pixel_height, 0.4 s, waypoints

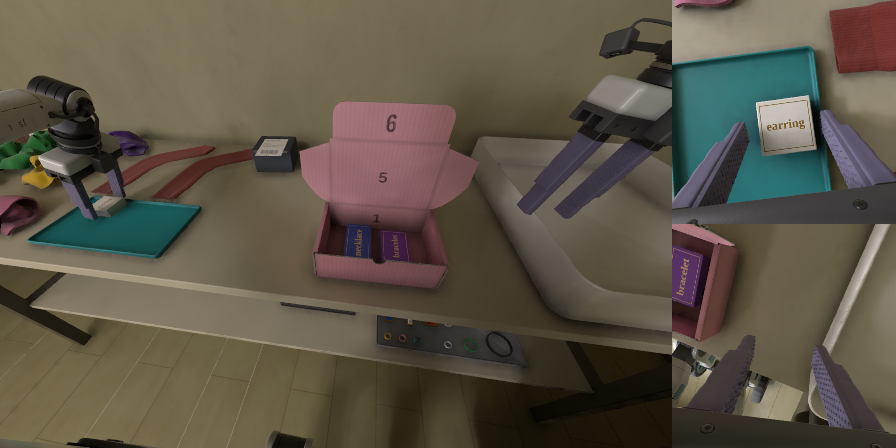R 333 227 284, -17 99 2, 98 17 5, 60. L -583 360 463, -37 93 5, 11 0 99, 77. Base. Head 9 43. Camera 389, 0 68 73, 100 0 0

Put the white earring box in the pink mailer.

R547205161500501499500 L104201030500499500494 B500500500 E496500
